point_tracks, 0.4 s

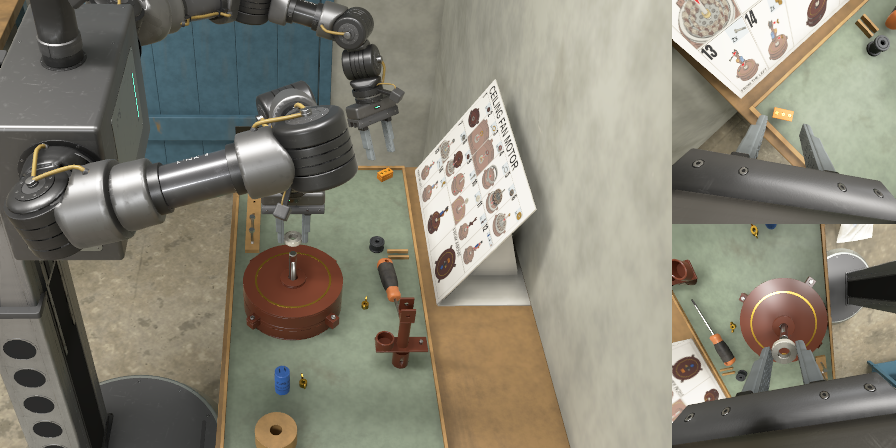R -79 21 1572, -4 73 68, -100 1 -6, 33. L 102 -169 1958, 22 91 36, -81 37 -45, 46. Base. Camera 1294, 4 -73 -69
0: (292.1, 184.9, 1.490)
1: (306.3, 234.2, 1.574)
2: (277.6, 234.4, 1.571)
10: (368.9, 99.5, 1.915)
11: (368.2, 154.5, 1.943)
12: (390.9, 144.8, 1.973)
base: (0.000, 0.000, 0.000)

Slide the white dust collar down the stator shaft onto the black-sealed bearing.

0: (292.3, 197.0, 1.509)
1: (305.7, 245.0, 1.592)
2: (278.8, 245.2, 1.589)
10: (369.0, 99.6, 1.915)
11: (368.3, 154.5, 1.943)
12: (391.0, 144.9, 1.973)
